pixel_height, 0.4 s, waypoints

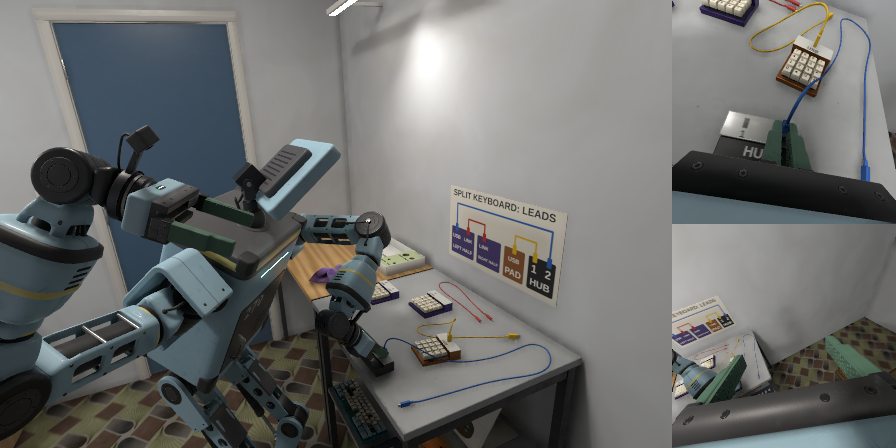R -147 147 460, 91 42 2, 3 -1 -100, 110. L 85 685 884, 65 70 29, 42 -2 -91, 8. Base. Camera 738, -2 31 95, 100 7 0

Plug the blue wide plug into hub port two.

R235230592500500500500 L382350057500500503492 B500500500
